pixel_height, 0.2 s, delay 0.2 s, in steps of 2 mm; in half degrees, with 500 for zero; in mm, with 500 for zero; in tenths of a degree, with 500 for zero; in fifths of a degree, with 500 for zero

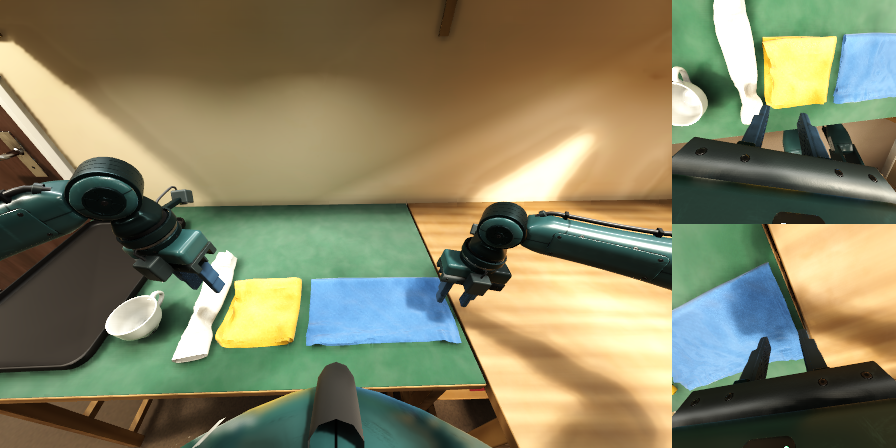R 255 449 283, -7 100 -1, 98 6 -17, 40. L -235 349 250, 16 98 7, 96 -14 -24, 40. Base. Head 0 40. Camera 1311, 0 64 77, 100 0 0

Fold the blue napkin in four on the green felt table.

R448298423500490499500 L190274484494486500500 B500500500
